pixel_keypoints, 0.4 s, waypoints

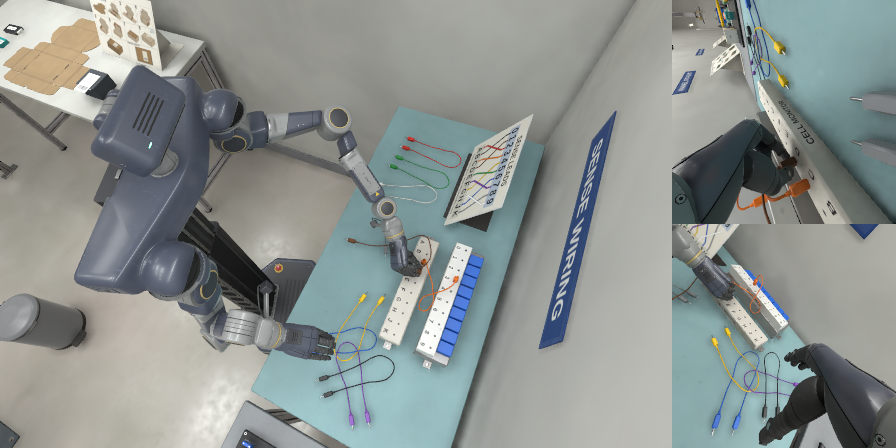R -69 303 967, 12 43 90, 99 5 -15, 96, tips 15 -12 123, 21 106 124, 4 106 125, -13 107 122, -28 104 102. L 265 150 1193, 82 47 32, 42 -88 23, 1, tips 14 -37 123, 16 -60 126, 6 -45 63, -11 -43 56, -22 -42 51. Base. Camera 1222, -12 -43 -89

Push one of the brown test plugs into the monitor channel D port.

R464659500452667500494673500 L552543501582561502579574500t500506500i498496499m500500502r500501502l501501501 B500500500
